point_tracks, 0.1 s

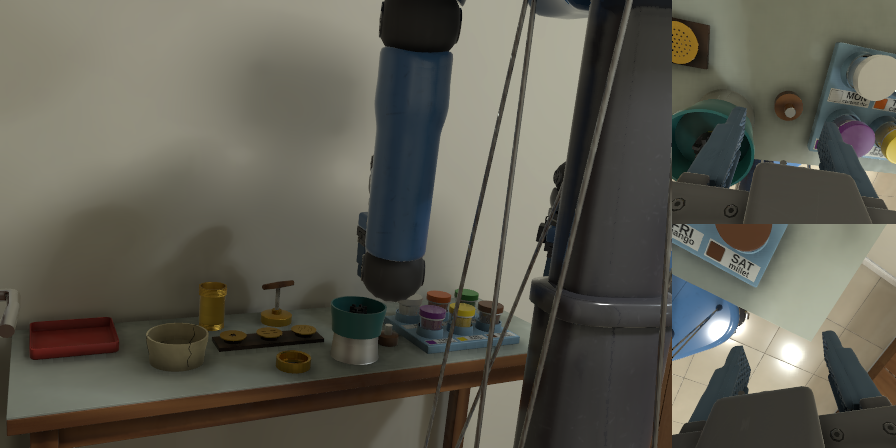R 460 117 1349, -10 94 33, 42 -26 87, 66. L 89 95 1302, -7 94 33, 90 -8 42, 66. Base. Camera 488, 8 -98 -19
0: (562.1, 225.0, 1.310)
1: (547.4, 284.6, 1.311)
2: (552.5, 271.1, 1.386)
10: (383.8, 214.0, 1.263)
11: (396.0, 266.9, 1.320)
12: (359.7, 271.3, 1.284)
base: (0.000, 0.000, 0.000)

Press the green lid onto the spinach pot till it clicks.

0: (562.0, 225.1, 1.310)
1: (547.3, 284.6, 1.312)
2: (552.5, 271.2, 1.387)
10: (382.7, 214.0, 1.262)
11: (394.7, 267.1, 1.318)
12: (358.4, 271.3, 1.282)
